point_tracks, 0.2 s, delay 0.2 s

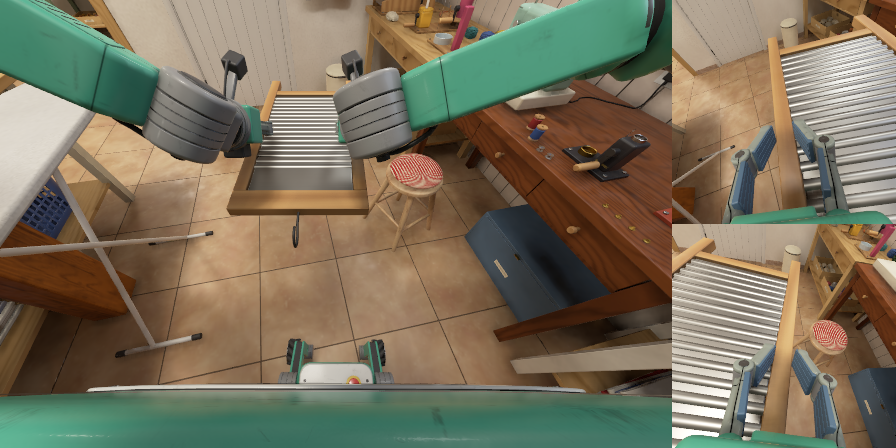R 39 -190 450, -1 -34 94, 100 -1 1, 23. L -159 -189 449, -1 -34 94, 100 -1 0, 23. Base. Head 0 55. Camera 496, 0 -57 -82
0: (361.5, 123.9, 0.337)
1: (343.8, 128.4, 0.450)
2: (365.0, 128.3, 0.450)
10: (229.6, 124.3, 0.336)
11: (266.3, 128.4, 0.449)
12: (245.0, 128.5, 0.449)
base: (0.000, 0.000, 0.000)
head: (0.002, 0.959)

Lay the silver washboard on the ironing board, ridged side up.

0: (362.0, 123.4, 0.338)
1: (349.8, 128.1, 0.451)
2: (359.8, 128.0, 0.451)
10: (230.7, 124.2, 0.337)
11: (261.4, 128.3, 0.450)
12: (251.2, 128.3, 0.450)
base: (0.039, 0.000, 0.066)
head: (0.000, 0.959)
